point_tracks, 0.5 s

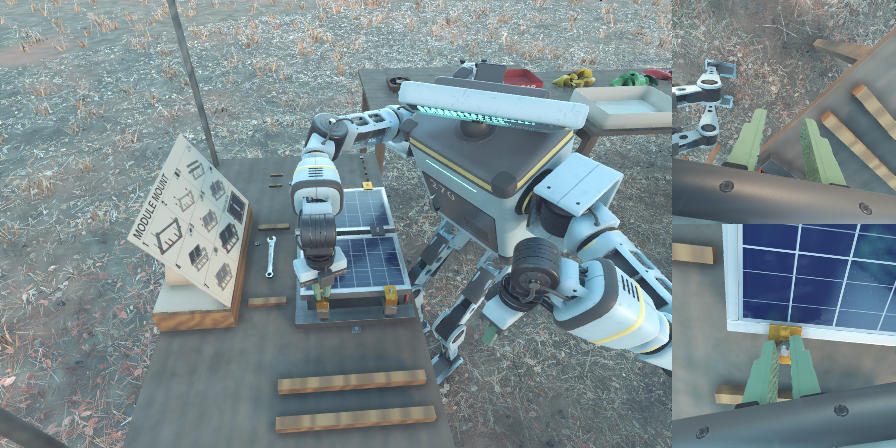R -34 167 867, 1 73 68, 92 -27 28, 13. L 322 219 720, -1 73 68, -82 38 -42, 34. Base. Camera 1643, 0 -73 -69
0: (319.0, 259.0, 0.785)
1: (314.6, 293.7, 0.863)
2: (327.1, 289.3, 0.872)
10: (515.3, 296.6, 0.638)
11: (485.8, 338.6, 0.709)
12: (502.7, 324.9, 0.732)
base: (0.000, 0.000, 0.000)

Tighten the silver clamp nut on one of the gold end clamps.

0: (318.5, 258.7, 0.785)
1: (319.4, 299.5, 0.850)
2: (321.4, 283.5, 0.885)
10: (515.1, 296.4, 0.639)
11: (485.7, 338.5, 0.709)
12: (502.6, 324.7, 0.732)
